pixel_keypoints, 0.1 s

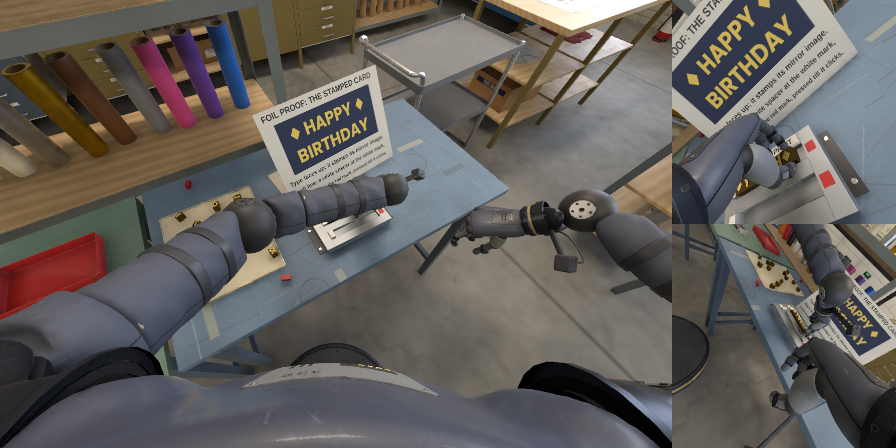R 311 53 606, -5 51 86, -93 -34 15, 21, tips 15 22 125, 15 72 126, 7 43 74, -10 40 66, -21 39 59. L 79 -68 779, -3 49 87, 50 76 -41, 10, tips 16 -30 124, 16 -64 125, 6 -45 63, -10 -43 55, -22 -42 51. Base. Camera 677, 0 -52 -85

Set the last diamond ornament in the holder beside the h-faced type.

R658492499638538499618526501t500500500i500500500m500500500r500500500l500500500 L530428500526470503523462497t501491498i501509498m500500500r500500500l500500500 B500500500
